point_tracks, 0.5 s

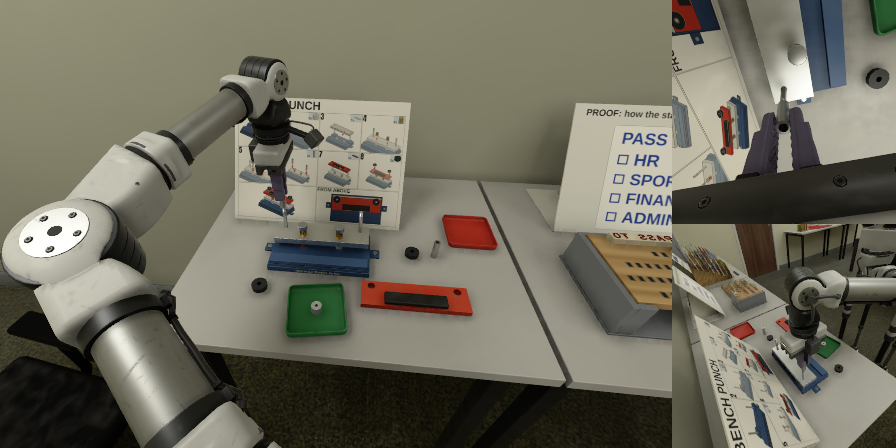R -116 -67 659, 1 76 65, -10 65 -76, 13. Base. Head 5 40. Camera 515, 0 -77 -64
0: (272.1, 137.6, 0.581)
1: (281.7, 186.7, 0.671)
2: (278.1, 195.6, 0.646)
base: (0.000, 0.000, 0.000)
head: (0.080, 0.699)

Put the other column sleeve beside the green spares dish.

0: (256.0, 163.3, 0.526)
1: (268.1, 214.6, 0.613)
2: (265.0, 222.2, 0.595)
head: (0.079, 0.699)
